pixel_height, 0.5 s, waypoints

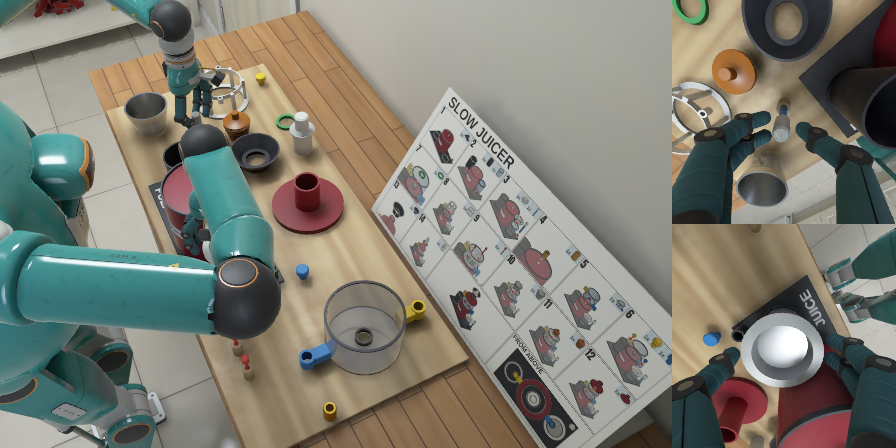R -197 896 683, 0 100 0, -100 0 6, 95, tips 0 -58 146, 12 54 147, -12 54 147. L -297 895 1016, 1 100 3, -31 3 -95, 26, tips 0 22 145, 12 -22 146, -12 -21 146. Base. Camera 1007, 0 78 63, 100 0 0

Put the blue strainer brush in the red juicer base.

R233245148500499501502t500501500i500502500m500502500 L195116112500501500484t500491500i500507500m500509500 B499500500
